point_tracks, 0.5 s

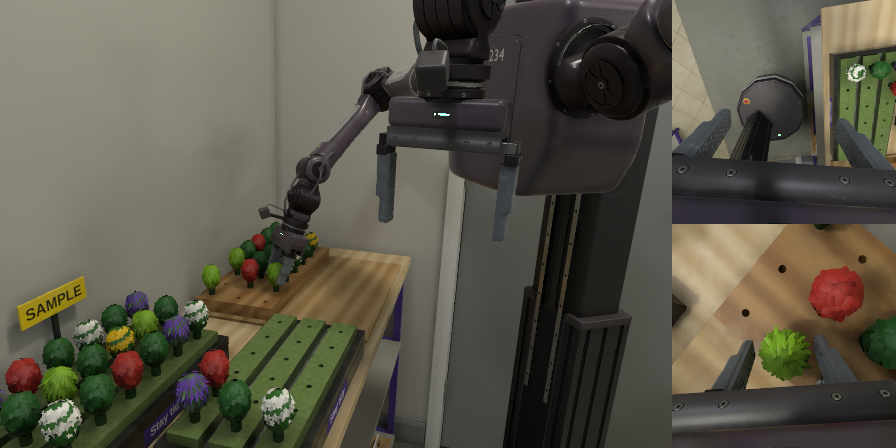R -153 130 1207, -35 93 7, -49 -25 84, 62. L 108 -6 496, -2 96 27, -88 -15 46, 110. Base. Camera 546, 2 -96 -28
0: (291.1, 230.3, 1.198)
1: (281.1, 280.1, 1.172)
2: (268.6, 269.2, 1.241)
10: (449.2, 98.3, 0.463)
11: (381.6, 208.7, 0.526)
12: (503.8, 226.9, 0.466)
base: (0.000, 0.000, 0.000)

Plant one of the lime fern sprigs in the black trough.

0: (291.1, 230.2, 1.198)
1: (278.8, 277.9, 1.185)
2: (270.8, 270.9, 1.229)
10: (449.2, 98.4, 0.463)
11: (381.5, 208.8, 0.526)
12: (503.8, 227.0, 0.466)
